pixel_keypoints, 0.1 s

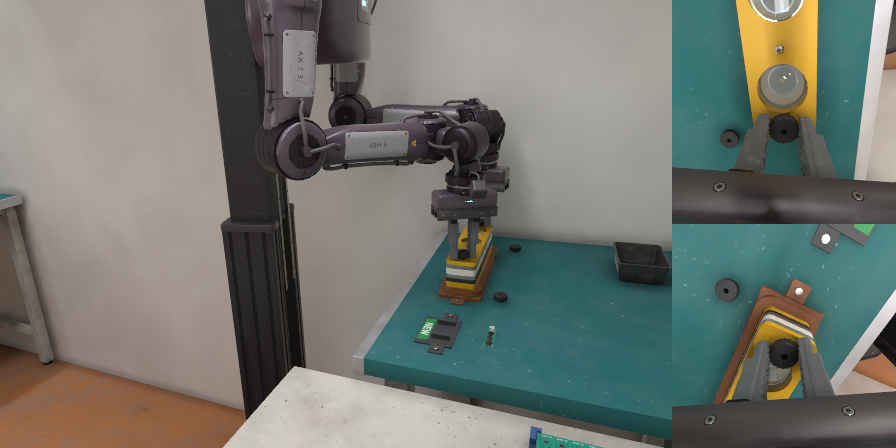R 241 53 956, 5 95 31, -99 9 -9, 23. L 325 -10 1133, 5 95 31, -84 -12 52, 24. Base. Camera 446, -5 -95 -31

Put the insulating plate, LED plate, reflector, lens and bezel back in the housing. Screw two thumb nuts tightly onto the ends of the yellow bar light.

R626449501634541492616539510 L644414501636489503647494498 B500500500
